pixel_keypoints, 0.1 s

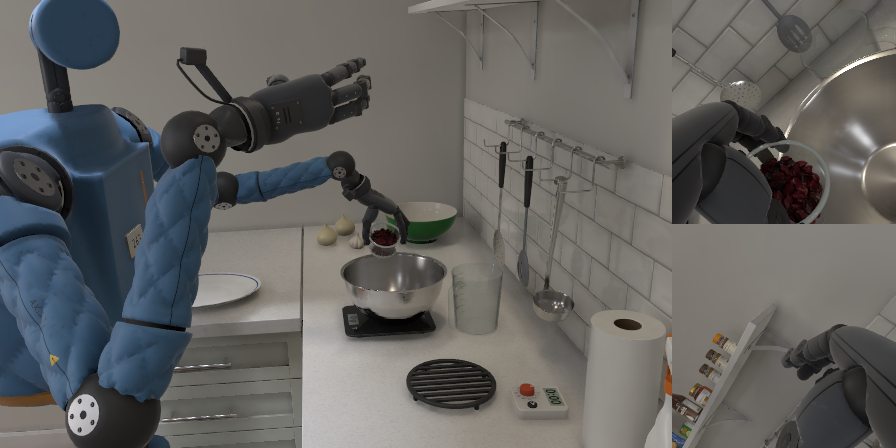R -26 -196 829, 17 -45 88, 98 -5 -21, 96, tips 17 -13 122, 29 106 124, 6 107 125, -18 107 121. L 119 36 1562, 1 91 41, -99 7 -13, 73, tips 17 -6 124, 28 -96 125, 6 -95 125, -17 -92 121. Camera 702, -5 -95 -29

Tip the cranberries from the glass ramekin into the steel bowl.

R460318500439287500522275500 L550461493532524503562523499t503471497i499516502m499511500r500500500
